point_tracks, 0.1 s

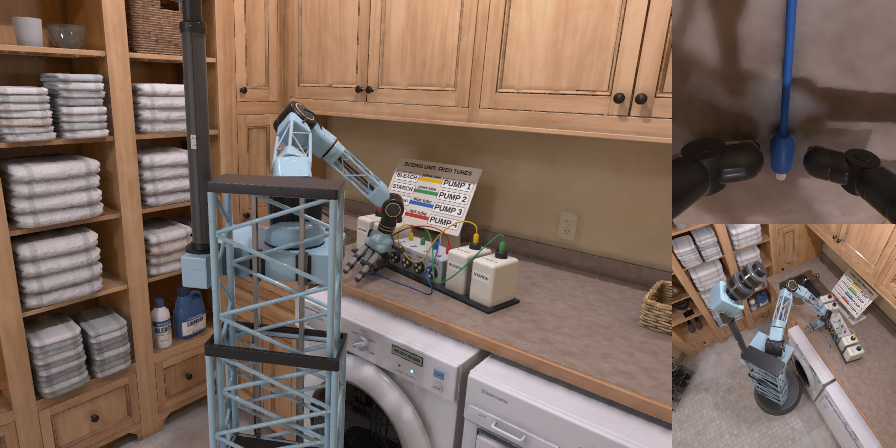R 138 182 1930, -26 89 37, -66 12 -74, 26, tips 0 -26 158, 30 125 157, 0 23 160, -30 125 157. Base. Camera 1669, 2 -96 -27
0: (379.6, 242.9, 1.886)
1: (374.1, 269.1, 1.947)
2: (366.9, 271.3, 1.913)
3: (0.000, -0.026, 0.158)
4: (0.030, 0.125, 0.157)
5: (0.000, 0.023, 0.160)
6: (-0.030, 0.125, 0.157)
base: (0.000, 0.000, 0.000)

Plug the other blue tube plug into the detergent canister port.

0: (379.5, 246.1, 1.888)
1: (374.2, 272.1, 1.950)
2: (366.9, 274.4, 1.916)
3: (0.000, -0.026, 0.157)
4: (0.030, 0.124, 0.158)
